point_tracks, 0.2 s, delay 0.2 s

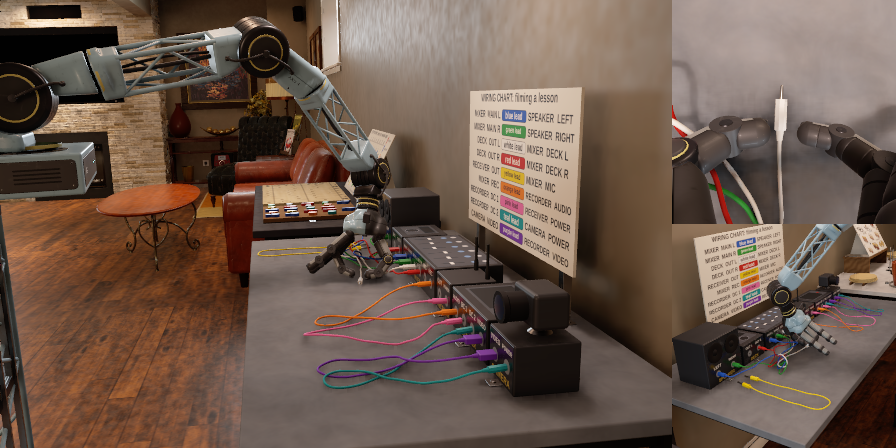R 60 136 1595, -12 97 -22, -99 -10 8, 23, tips 0 -24 158, 30 124 158, 0 22 160, -30 125 157. Camera 469, -3 -98 -20
0: (363.4, 230.6, 1.622)
1: (366.8, 277.0, 1.594)
2: (350.1, 275.2, 1.597)
3: (0.000, -0.024, 0.158)
4: (0.030, 0.124, 0.158)
5: (0.000, 0.022, 0.160)
6: (-0.030, 0.125, 0.157)

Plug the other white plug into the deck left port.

0: (363.4, 233.8, 1.624)
1: (366.8, 280.2, 1.595)
2: (350.3, 278.5, 1.598)
4: (0.030, 0.126, 0.156)
